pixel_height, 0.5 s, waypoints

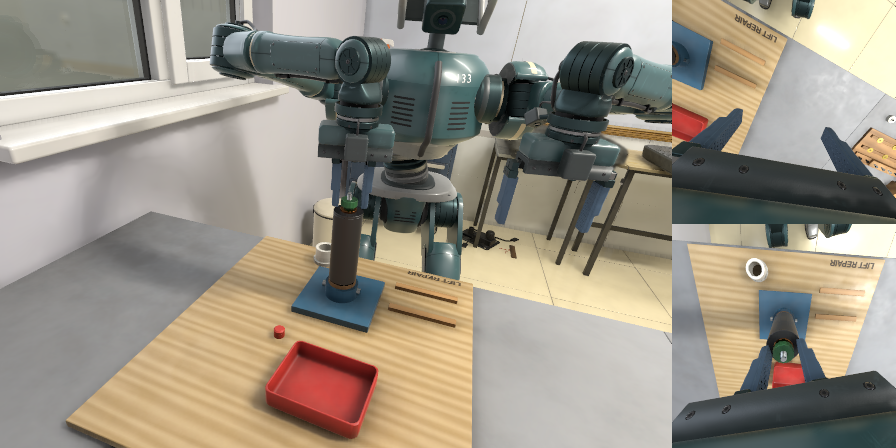R 40 240 569, 0 100 0, 100 0 -3, 36. L 326 226 506, 0 100 0, 100 0 -10, 110. Base. Camera 456, 3 45 89, 100 -7 0

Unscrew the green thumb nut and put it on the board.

R349198217499629500500 L541218230 B500500500
